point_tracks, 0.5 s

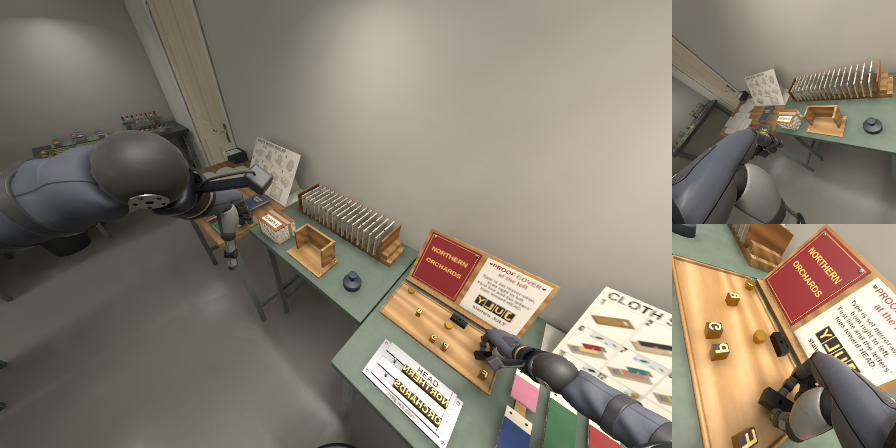R 445 386 666, 0 76 65, 9 -64 76, 6, tips 15 31 124, 16 61 125, 6 44 71, -10 41 62, -21 39 56. L -182 28 426, 0 76 64, 10 64 -76, 96, tips 15 12 123, 21 -106 124, 4 -106 125, -13 -107 122, -28 -104 102. Base. Camera 1616, 0 -76 -65
0: (504.3, 335.2, 0.588)
1: (486.6, 357.9, 0.656)
2: (482.8, 348.2, 0.676)
3: (0.015, 0.031, 0.124)
4: (0.016, 0.061, 0.125)
5: (0.006, 0.044, 0.071)
6: (-0.010, 0.041, 0.062)
7: (-0.021, 0.039, 0.056)
10: (217.9, 182.3, 0.349)
11: (231.4, 261.5, 0.382)
12: (245.5, 218.8, 0.470)
13: (0.015, 0.012, 0.123)
14: (0.021, -0.106, 0.124)
15: (0.004, -0.106, 0.125)
16: (-0.013, -0.107, 0.122)
17: (-0.028, -0.104, 0.102)
base: (0.000, 0.000, 0.000)

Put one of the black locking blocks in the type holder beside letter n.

0: (492.7, 331.2, 0.566)
1: (474.7, 353.8, 0.636)
2: (472.9, 346.4, 0.651)
3: (0.016, 0.045, 0.120)
4: (0.018, 0.048, 0.121)
5: (0.006, 0.044, 0.065)
6: (-0.010, 0.041, 0.058)
7: (-0.021, 0.040, 0.052)
10: (217.6, 182.3, 0.348)
11: (231.1, 261.5, 0.382)
12: (245.3, 218.7, 0.470)
